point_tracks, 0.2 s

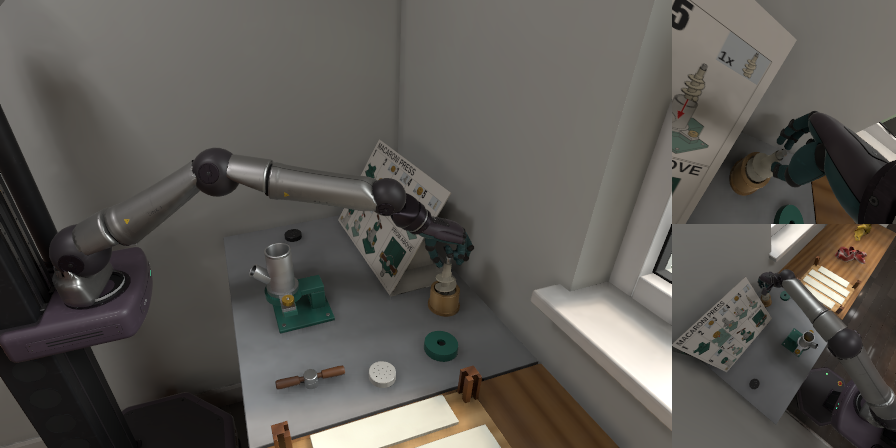R 257 82 954, 23 83 50, 97 -25 -2, 27, tips 15 26 125, 24 69 125, 6 68 125, -10 40 66, -21 40 59. Base. Camera 700, -5 -86 -50
0: (442.4, 214.8, 0.894)
1: (437.4, 261.6, 0.954)
2: (457.5, 256.5, 0.954)
3: (0.015, 0.026, 0.125)
4: (0.024, 0.069, 0.125)
5: (0.006, 0.068, 0.125)
6: (-0.010, 0.040, 0.066)
7: (-0.021, 0.040, 0.059)
base: (0.000, 0.000, 0.000)

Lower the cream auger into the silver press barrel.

0: (442.1, 217.8, 0.897)
1: (438.5, 263.9, 0.958)
2: (455.8, 259.5, 0.957)
3: (0.015, 0.034, 0.123)
4: (0.023, 0.066, 0.124)
5: (0.006, 0.065, 0.124)
6: (-0.010, 0.041, 0.066)
7: (-0.021, 0.040, 0.058)
